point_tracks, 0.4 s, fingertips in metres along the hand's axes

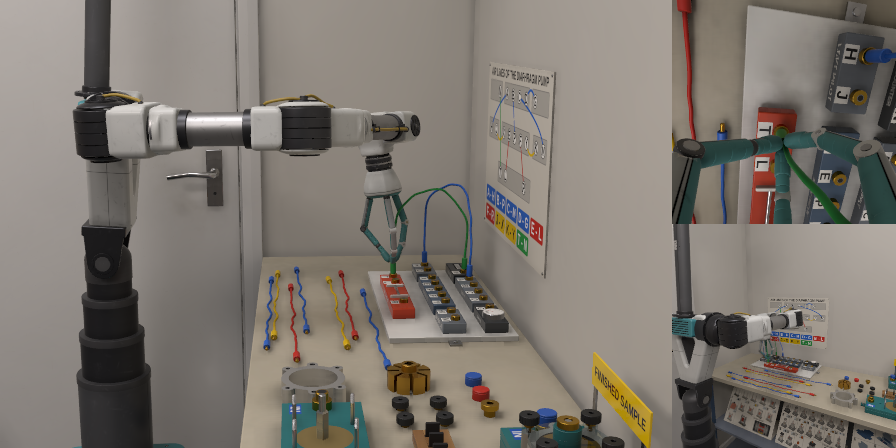R 128 76 2022, 15 98 15, 92 -8 -38, 4, tips 0 -8 197, 8 2 199, -7 3 199. Base. Camera 583, 0 -98 -21
0: (384.0, 204.8, 2.004)
1: (386.5, 257.1, 2.027)
2: (396.4, 256.4, 2.018)
3 thumb: (0.000, -0.008, 0.197)
4 index: (0.008, 0.002, 0.199)
5 middle: (-0.007, 0.003, 0.199)
base: (0.000, 0.000, 0.000)

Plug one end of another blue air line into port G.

0: (372.8, 198.4, 2.008)
1: (371.6, 250.9, 2.035)
2: (389.2, 249.6, 2.019)
3 thumb: (0.000, -0.018, 0.199)
4 index: (0.015, 0.009, 0.199)
5 middle: (-0.015, 0.009, 0.199)
